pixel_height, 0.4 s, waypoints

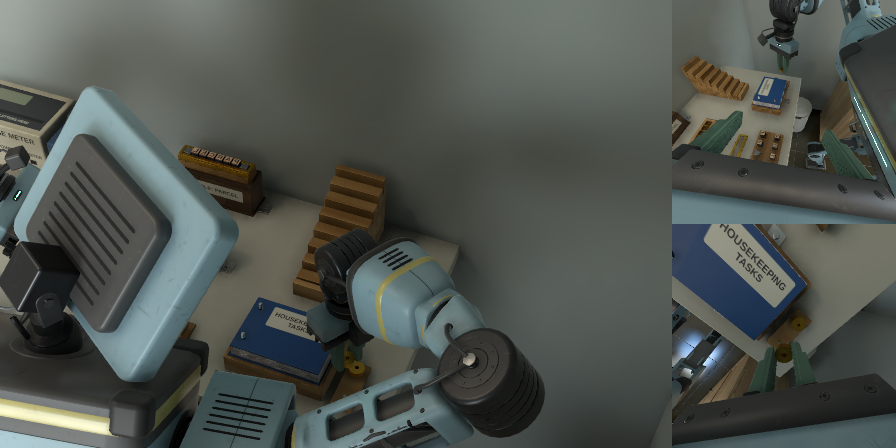R 19 1207 912, 0 100 -1, 82 1 57, 22. L -361 1040 988, 82 54 -18, -31 14 -94, 110. Base. Camera 1295, 0 71 70, 100 0 0

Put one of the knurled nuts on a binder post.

R326331108500403501478 L080241255500500500500 B500500500
